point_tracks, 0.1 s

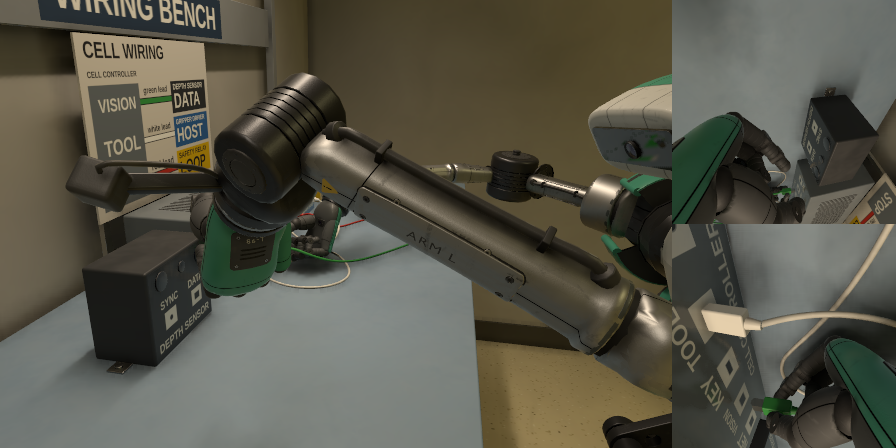R -112 41 930, -79 21 -58, 3 95 30, 2, tips 15 35 124, 16 59 126, 7 45 64, -10 43 57, -22 42 52. L -130 8 486, -46 -22 86, -5 -96 -28, 15, tips 15 -25 124, 15 -69 126, 7 -43 74, -10 -40 66, -22 -39 60. Base. Camera 370, 0 -95 -30
0: (326.3, 230.8, 0.999)
1: (273.9, 239.5, 0.927)
2: (274.7, 250.5, 0.933)
3: (0.015, 0.035, 0.124)
4: (0.016, 0.059, 0.126)
5: (0.007, 0.045, 0.064)
6: (-0.010, 0.043, 0.057)
7: (-0.022, 0.042, 0.052)
10: (237.2, 268.9, 0.383)
11: (198.3, 213.5, 0.482)
12: (202.7, 248.6, 0.491)
13: (0.015, -0.025, 0.124)
14: (0.015, -0.069, 0.126)
15: (0.007, -0.043, 0.074)
16: (-0.010, -0.040, 0.066)
17: (-0.022, -0.039, 0.060)
base: (0.000, 0.000, 0.000)

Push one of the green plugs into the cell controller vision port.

0: (322.0, 229.2, 1.001)
1: (269.3, 239.5, 0.929)
2: (270.5, 249.7, 0.935)
3: (0.015, 0.043, 0.122)
4: (0.018, 0.050, 0.123)
10: (237.3, 269.1, 0.383)
11: (198.1, 213.5, 0.481)
12: (202.6, 248.9, 0.491)
15: (0.006, -0.043, 0.074)
